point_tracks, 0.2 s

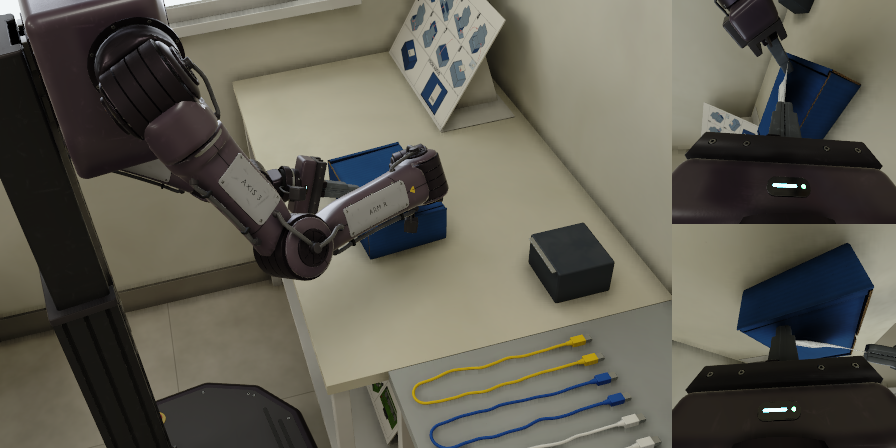R 151 -41 1592, 8 28 96, -100 5 7, 0. L 33 -65 1586, 92 8 38, -19 94 28, 0. Base. Camera 1099, -8 -76 -64
0: (411.7, 182.6, 1.477)
1: (416.4, 202.1, 1.591)
2: (406.2, 202.6, 1.593)
10: (294.4, 184.5, 1.541)
11: (350.8, 195.0, 1.589)
12: (352.8, 185.3, 1.583)
base: (0.000, 0.000, 0.000)

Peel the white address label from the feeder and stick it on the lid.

0: (411.2, 185.3, 1.480)
1: (415.7, 205.2, 1.594)
2: (405.6, 205.6, 1.596)
10: (294.6, 182.8, 1.538)
11: (351.1, 193.3, 1.586)
12: (353.1, 183.6, 1.580)
